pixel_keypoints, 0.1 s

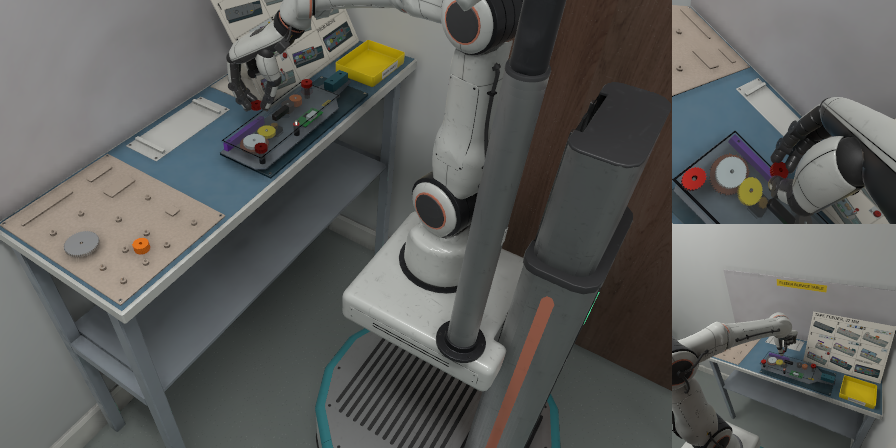R -175 -273 1366, 1 72 70, -93 -24 27, 15, tips 21 49 175, 34 86 178, 8 85 177, -15 61 79, -31 59 72. Base. Camera 872, 0 -71 -70

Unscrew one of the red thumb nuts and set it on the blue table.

R411244499419318500412314499t503524491i498487496m500489495r500500500l501500500 B500500500
